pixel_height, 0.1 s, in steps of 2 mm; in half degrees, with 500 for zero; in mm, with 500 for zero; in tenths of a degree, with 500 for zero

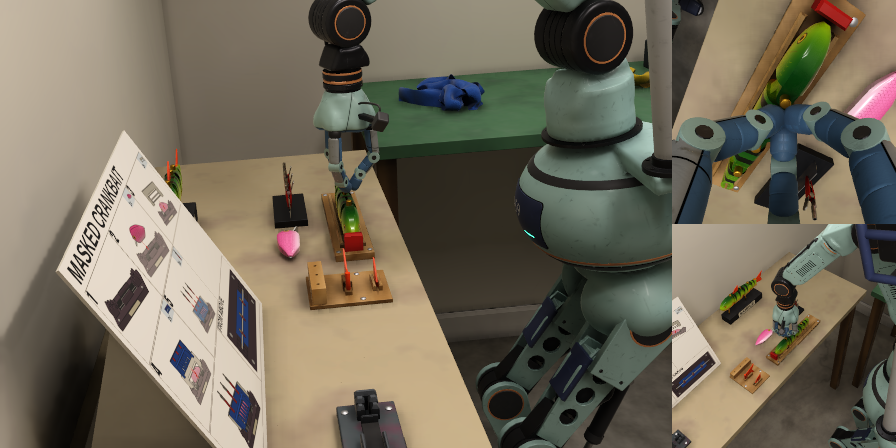R -7 460 1306, 0 100 0, -100 0 -10, 0, tips 0 -7 146, 7 4 146, -7 4 146. Base. Camera 1398, -2 38 93, 100 6 0

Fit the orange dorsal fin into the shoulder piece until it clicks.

R347179471500500500511t500488501i510505501m490505501 B500500500
